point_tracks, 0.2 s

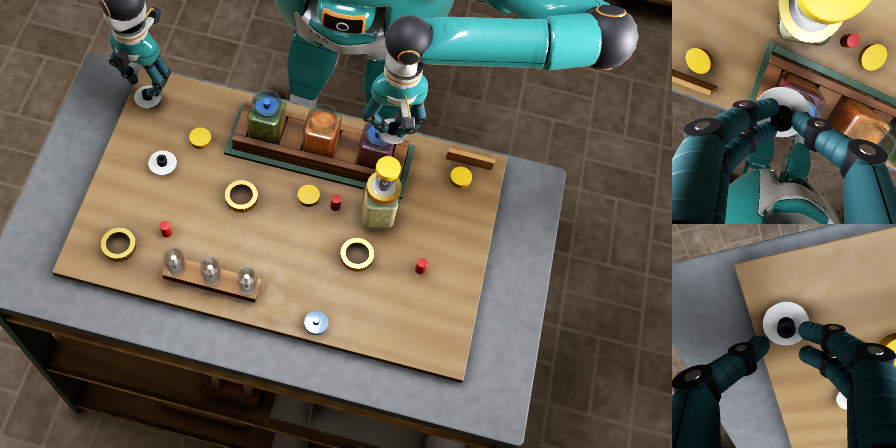R -364 -268 1676, -5 44 90, 92 37 -13, 24, tips 0 -21 146, 12 20 147, -12 20 146. L 98 -170 1537, -5 45 89, -99 6 -8, 11, tips 0 15 145, 12 -12 146, -12 -13 147. Base. Camera 1479, 6 -44 -90
0: (132.1, 41.0, 1.568)
1: (131.3, 76.5, 1.679)
2: (152.4, 84.8, 1.673)
3: (0.000, -0.021, 0.146)
4: (0.012, 0.020, 0.147)
5: (-0.012, 0.020, 0.146)
10: (399.6, 83.7, 1.429)
11: (383.0, 124.8, 1.535)
12: (400.5, 123.9, 1.538)
13: (0.000, 0.015, 0.145)
14: (0.012, -0.012, 0.146)
15: (-0.012, -0.013, 0.147)
base: (0.000, 0.000, 0.000)

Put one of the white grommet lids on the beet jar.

0: (132.2, 41.0, 1.568)
1: (131.4, 76.5, 1.679)
2: (152.5, 84.8, 1.673)
4: (0.012, 0.021, 0.147)
10: (387.3, 76.0, 1.436)
11: (374.5, 116.9, 1.543)
12: (385.9, 116.3, 1.544)
13: (0.000, 0.012, 0.144)
14: (0.012, -0.011, 0.146)
15: (-0.012, -0.009, 0.146)
